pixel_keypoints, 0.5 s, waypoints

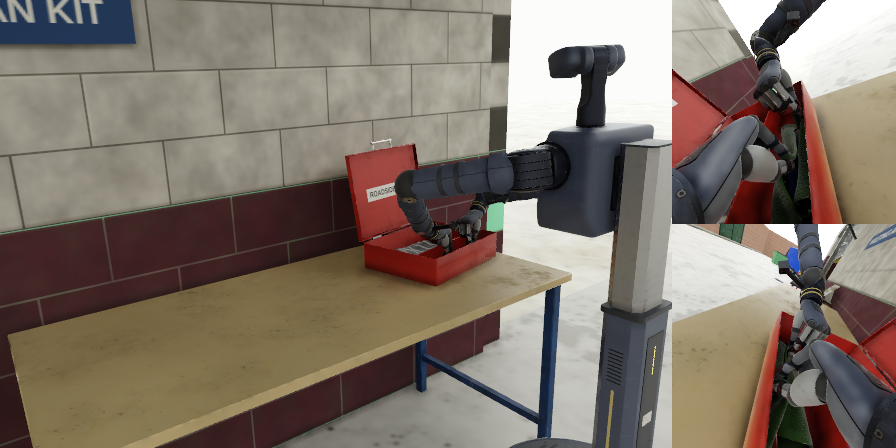R 505 74 2029, -2 100 -8, -80 -7 -59, 0, tips 15 41 125, 22 55 126, 7 45 63, -10 43 56, -22 42 51. L 415 104 1980, 34 83 44, -43 55 -71, 0, tips 15 -39 125, 17 -53 126, 6 -45 63, -10 -43 56, -22 -42 51. Base. Camera 697, -4 -97 -25

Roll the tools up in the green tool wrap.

R633481499636528501630528498t502519493i497481492m500500500r500500500l500500500 L605504500613549495616543499t502474489i504526488m500500501r500500500l501501500 B500500499
